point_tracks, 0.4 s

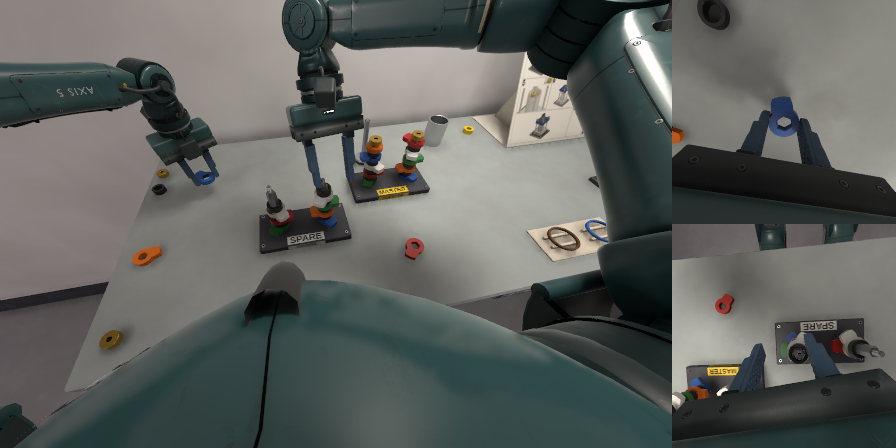R -4 -86 404, 13 84 52, -93 28 -22, 52. L -320 -118 548, 0 59 81, 74 -54 40, 37. Base. Head -11 53. Camera 426, 0 -60 -80
0: (321.7, 100.1, 0.341)
1: (350.9, 170.6, 0.412)
2: (313.7, 180.0, 0.396)
10: (175.9, 129.2, 0.451)
11: (215.0, 169.6, 0.559)
12: (192.5, 180.2, 0.536)
base: (0.000, 0.000, 0.000)
head: (-0.199, 0.932)

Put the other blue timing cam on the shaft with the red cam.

0: (365.7, 143.2, 0.363)
1: (397.1, 194.7, 0.439)
2: (366.7, 218.4, 0.403)
10: (200.0, 104.8, 0.384)
11: (231.0, 159.0, 0.486)
12: (223.8, 164.2, 0.476)
head: (-0.201, 0.929)
